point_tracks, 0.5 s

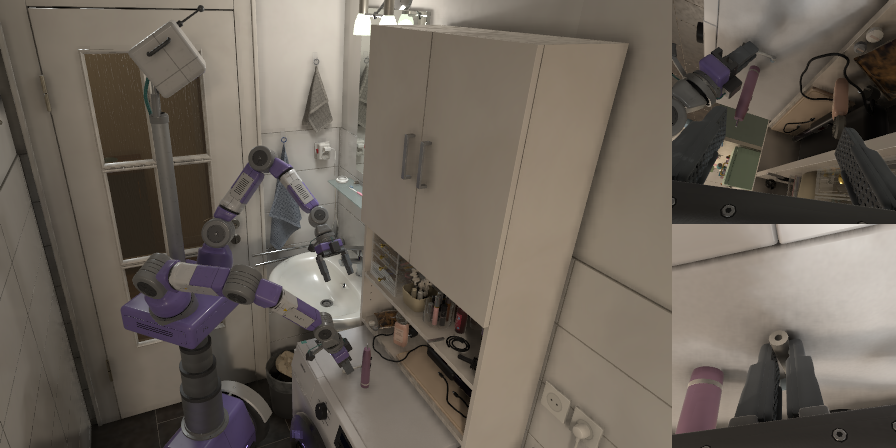R 41 493 1639, 36 75 55, -41 -40 82, 11. L 10 182 1724, 34 93 -16, 79 -18 58, 94. Camera 1163, 2 -90 -43
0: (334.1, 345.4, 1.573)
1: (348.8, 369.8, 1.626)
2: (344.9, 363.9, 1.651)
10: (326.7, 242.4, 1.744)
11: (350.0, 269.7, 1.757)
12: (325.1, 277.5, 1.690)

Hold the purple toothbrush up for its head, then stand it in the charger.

0: (329.3, 319.8, 1.539)
1: (345.5, 344.3, 1.594)
2: (343.2, 340.7, 1.611)
10: (331.3, 271.7, 1.728)
11: (356.7, 298.4, 1.726)
12: (330.3, 307.1, 1.666)
